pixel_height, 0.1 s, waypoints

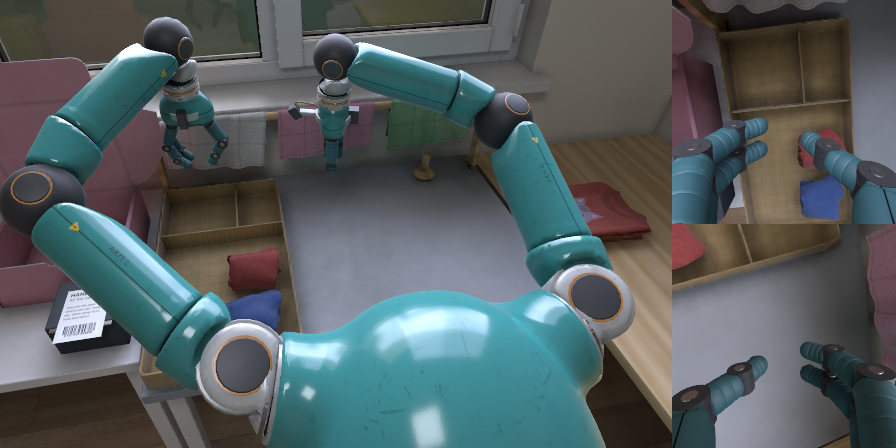R -9 517 798, -3 98 22, 5 -21 98, 28, tips 0 -23 145, 12 22 147, -12 22 147. L -262 483 752, -3 99 16, 100 2 3, 29, tips 0 24 146, 12 -22 147, -12 -22 146. Base. Camera 721, 0 65 76, 100 0 0

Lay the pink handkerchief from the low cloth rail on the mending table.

R338147217504497500501t500499501i500500500m500500500 L209148245505474495500t500500500i500500500m500499500 B500500500
